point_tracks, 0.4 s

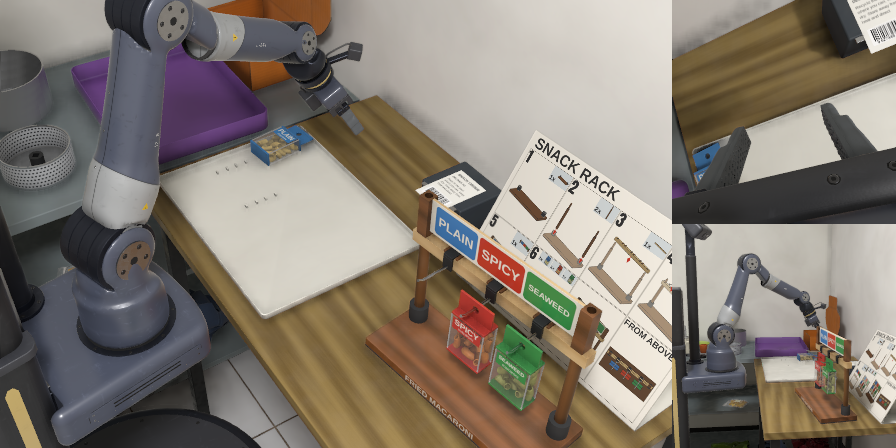R 20 -207 1631, 43 47 77, 46 62 -63, 72. Base. Camera 1121, 0 -75 -67
0: (317.4, 77.4, 1.538)
1: (334.2, 102.2, 1.660)
2: (356.8, 128.1, 1.602)
base: (0.000, 0.000, 0.000)

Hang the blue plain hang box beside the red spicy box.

0: (291.0, 70.4, 1.610)
1: (299.0, 100.8, 1.731)
2: (322.7, 123.9, 1.675)
